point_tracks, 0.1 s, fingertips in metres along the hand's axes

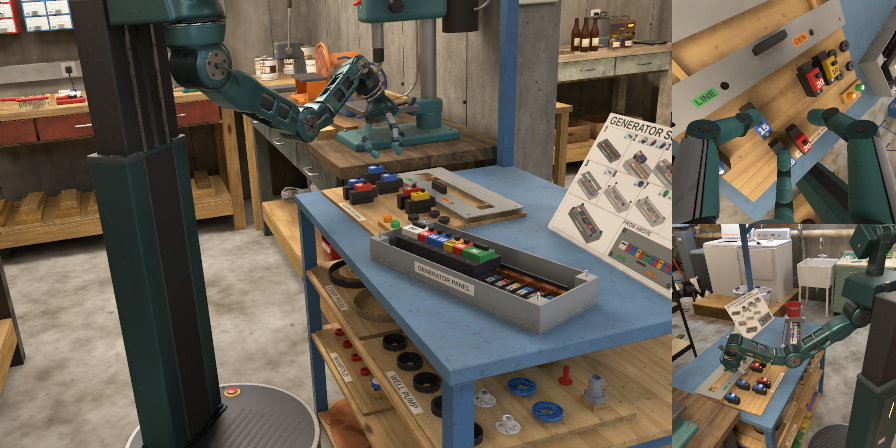R 150 -208 1841, 20 97 -15, -69 4 -72, 62, tips 0 -39 153, 35 20 153, -34 19 152. Base. Camera 576, -6 -94 -34
0: (379.6, 108.4, 1.858)
1: (397.8, 149.5, 1.870)
2: (379.3, 148.1, 1.811)
3 thumb: (0.000, -0.039, 0.153)
4 index: (0.035, 0.020, 0.153)
5 middle: (-0.034, 0.019, 0.152)
base: (0.000, 0.000, 0.000)

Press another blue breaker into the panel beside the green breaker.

0: (379.6, 108.8, 1.858)
1: (397.8, 149.8, 1.871)
2: (379.4, 148.6, 1.812)
3 thumb: (0.000, -0.039, 0.152)
5 middle: (-0.034, 0.019, 0.153)
